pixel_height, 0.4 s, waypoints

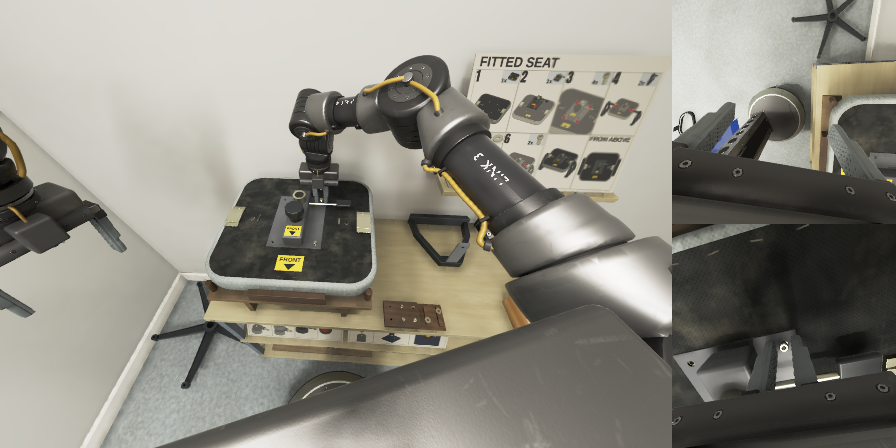R -47 499 528, 0 100 0, 100 0 -6, 18. L -388 300 159, -9 99 -14, 33 16 93, 110. Base. Head -15 50. Camera 753, 0 77 64, 100 0 0

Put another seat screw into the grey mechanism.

R320195266500500501507 L075271452 B500500500 E496501
